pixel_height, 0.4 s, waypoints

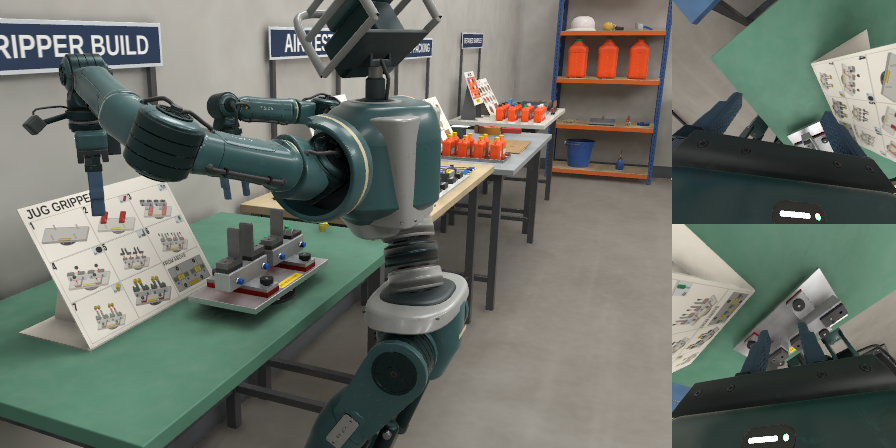R -240 360 1565, 13 99 -9, 81 -5 58, 40. L -403 262 1086, 0 100 0, -36 0 93, 110. Base. Camera 578, 0 27 96, 100 0 0

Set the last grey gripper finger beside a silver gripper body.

R225198199475549470500 L096199315501499500500 B500500500
